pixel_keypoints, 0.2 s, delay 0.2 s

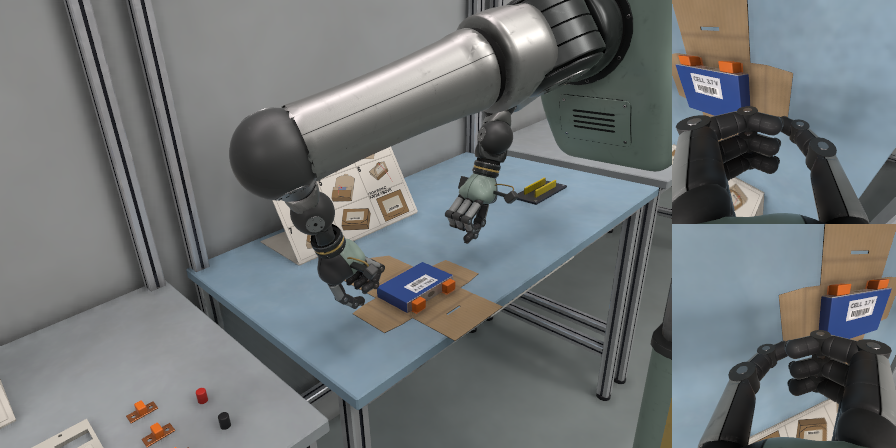R 307 29 1234, -21 96 19, -74 -3 -67, 0, tips 0 -1 144, 23 11 109, 0 13 110, -23 10 110. L 45 147 1047, 37 71 60, -67 65 -36, 0, tips 0 0 145, 23 -11 108, 0 -12 109, -23 -11 108. Base. Camera 649, -9 -90 -42

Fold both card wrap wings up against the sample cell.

R643456505633530504628530504t500499501i500500500m500500500r500500499 L499564503518629504524618504t500500500i500500500m500499500r500500500 B500500500
